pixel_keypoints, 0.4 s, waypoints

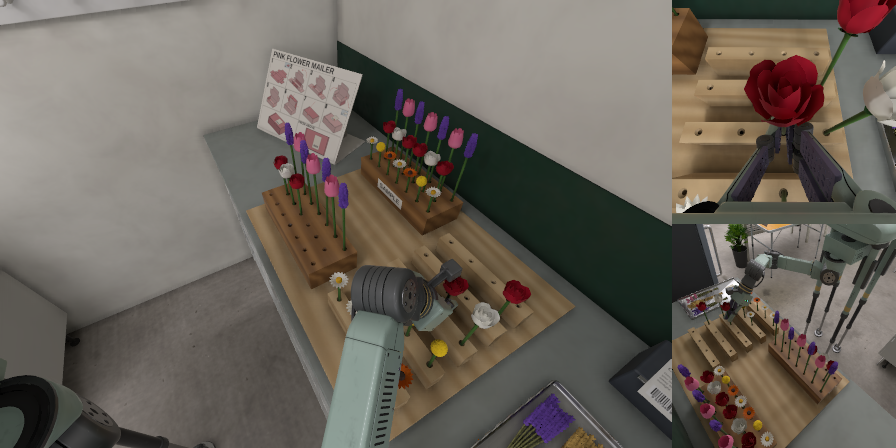R 207 158 581, 58 28 76, 48 64 -60, 5. Base. Camera 645, -2 -68 -74

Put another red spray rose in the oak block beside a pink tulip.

R585601464602601473613620466 B500500500
